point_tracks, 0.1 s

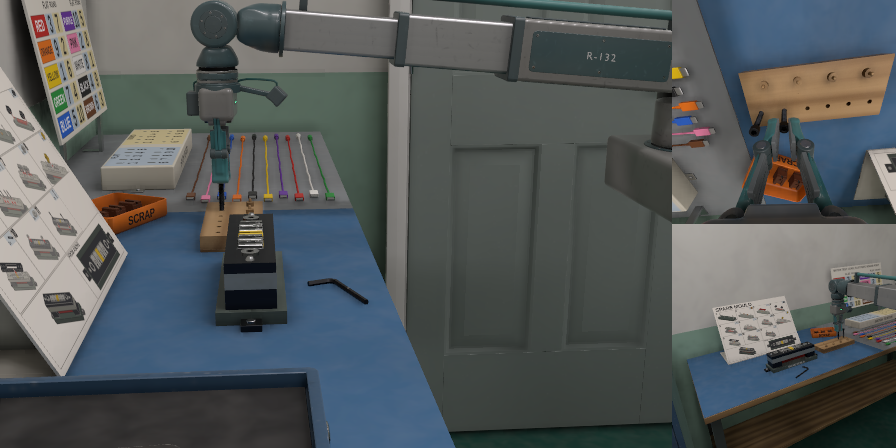R -180 -81 1414, 1 97 25, 0 25 -97, 11. Base. Camera 1217, 0 -97 -25
0: (217.1, 94.4, 1.384)
1: (221.3, 169.2, 1.429)
2: (219.0, 173.1, 1.399)
base: (0.000, 0.000, 0.000)

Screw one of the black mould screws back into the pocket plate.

0: (217.1, 92.8, 1.383)
1: (220.8, 168.4, 1.423)
2: (219.3, 170.9, 1.404)
